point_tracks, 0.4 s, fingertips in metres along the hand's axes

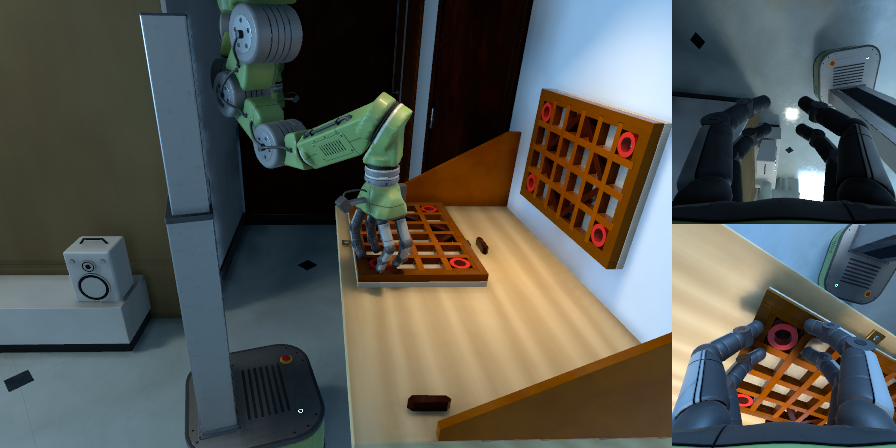R 80 60 815, 0 90 43, -53 -36 77, 44, tips 18 -30 146, 18 30 146, -18 30 146, -18 -31 146. L -226 -353 1647, -1 90 43, 11 43 -90, 30, tips 18 23 147, 18 -23 147, -18 -23 147, -18 23 147. Base. Camera 445, 1 -90 -43
0: (380.0, 195.9, 0.764)
1: (388.0, 262.2, 0.791)
2: (367.4, 247.9, 0.840)
3 thumb: (0.018, -0.030, 0.146)
4 index: (0.018, 0.030, 0.146)
5 middle: (-0.018, 0.030, 0.146)
6 ring: (-0.018, -0.031, 0.146)
10: (274.1, 98.4, 1.595)
11: (275.7, 132.2, 1.625)
12: (275.9, 129.1, 1.670)
13 thumb: (0.018, 0.023, 0.147)
14 index: (0.018, -0.023, 0.147)
15 middle: (-0.018, -0.023, 0.147)
16 ring: (-0.018, 0.023, 0.147)
base: (0.000, 0.000, 0.000)

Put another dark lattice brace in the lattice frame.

0: (391.1, 191.6, 0.753)
1: (396.9, 256.9, 0.787)
2: (379.0, 246.6, 0.823)
3 thumb: (0.018, -0.020, 0.146)
4 index: (0.018, 0.020, 0.146)
5 middle: (-0.018, 0.020, 0.146)
6 ring: (-0.018, -0.021, 0.146)
10: (274.1, 98.4, 1.596)
11: (275.7, 132.2, 1.625)
12: (275.9, 129.1, 1.670)
